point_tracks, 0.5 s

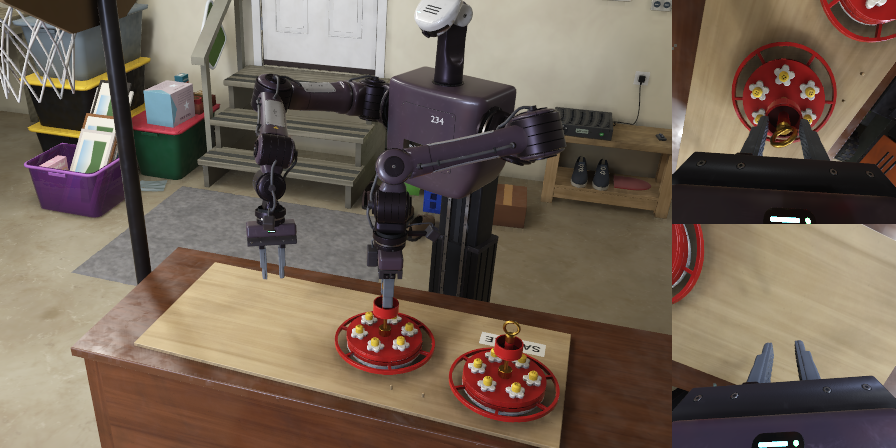R -144 112 1618, 2 96 27, -99 6 -13, 28. L 106 148 1467, -1 89 46, 0 46 -89, 40. Base. Camera 954, 1 -89 -46
0: (269.9, 221.6, 1.586)
1: (282.6, 271.1, 1.621)
2: (261.9, 272.5, 1.615)
10: (388.6, 243.8, 1.412)
11: (386.9, 302.1, 1.441)
12: (385.0, 286.3, 1.494)
base: (0.000, 0.000, 0.000)

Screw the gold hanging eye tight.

0: (269.8, 221.6, 1.585)
1: (282.5, 271.1, 1.621)
2: (261.8, 272.5, 1.615)
10: (388.4, 243.7, 1.412)
11: (398.9, 297.7, 1.455)
12: (372.8, 290.0, 1.480)
